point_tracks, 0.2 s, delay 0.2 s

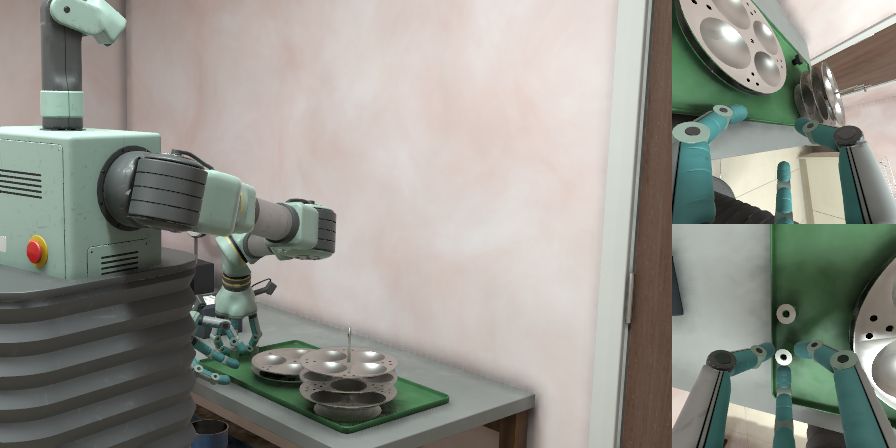R -216 260 1933, -7 90 43, 17 44 -88, 26, tips 0 -21 147, 19 11 147, -18 10 147. L -195 257 1731, 89 45 0, 44 -88 -17, 72, tips 0 23 147, 47 -27 146, -47 -27 146. Base. Camera 594, 2 -99 -15
0: (235.1, 296.2, 1.882)
1: (233.0, 338.9, 1.954)
2: (234.6, 350.8, 1.913)
3: (0.000, -0.021, 0.147)
4: (0.019, 0.011, 0.147)
5: (-0.018, 0.010, 0.147)
10: (177.0, 329.3, 1.731)
11: (243.2, 336.7, 1.724)
12: (223.0, 377.7, 1.739)
13: (0.000, 0.023, 0.147)
14: (0.047, -0.027, 0.146)
15: (-0.047, -0.027, 0.146)
base: (0.000, 0.000, 0.000)

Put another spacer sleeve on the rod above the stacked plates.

0: (234.9, 300.9, 1.883)
1: (233.2, 346.2, 1.945)
2: (234.1, 352.3, 1.925)
3: (0.000, -0.019, 0.147)
4: (0.011, 0.006, 0.147)
5: (-0.011, 0.007, 0.147)
10: (177.0, 329.3, 1.731)
11: (243.2, 336.7, 1.724)
12: (223.1, 377.6, 1.739)
15: (-0.047, -0.028, 0.146)
